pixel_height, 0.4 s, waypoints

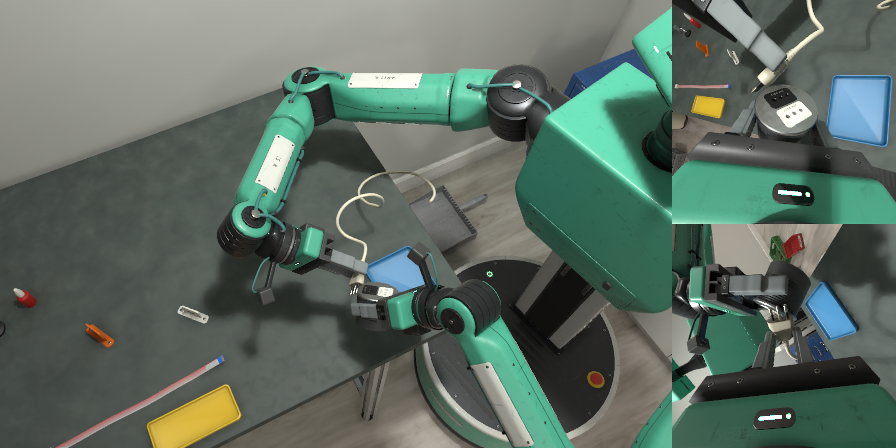R 28 876 429, 87 49 -10, -46 86 20, 26. L 62 916 381, -61 71 34, 77 45 45, 69. Camera 1067, 0 86 51, 100 1 0

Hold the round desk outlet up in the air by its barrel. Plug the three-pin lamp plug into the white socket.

R377257214511515471474 L386308169480502501490
